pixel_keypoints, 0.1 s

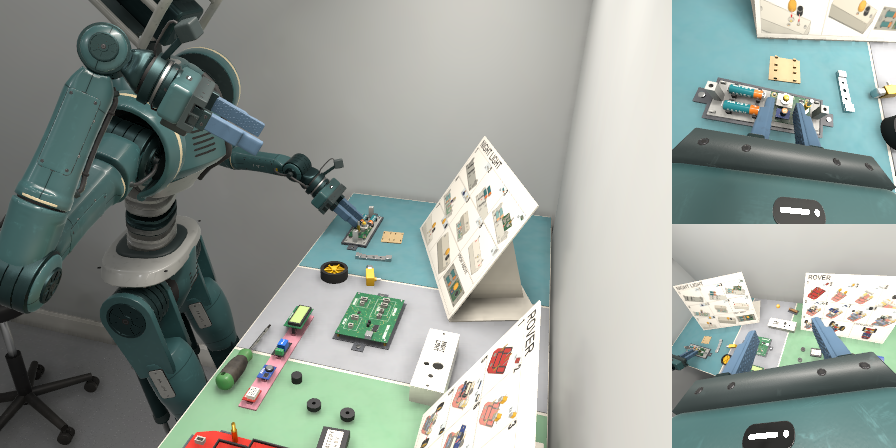R -112 -120 795, 84 45 30, 9 43 -90, 74. L 54 -12 1568, 75 66 3, -33 41 -85, 27. Base. Camera 732, -1 -89 -45

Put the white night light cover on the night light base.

R337301499419356500417386500 L485446499516495499522485499
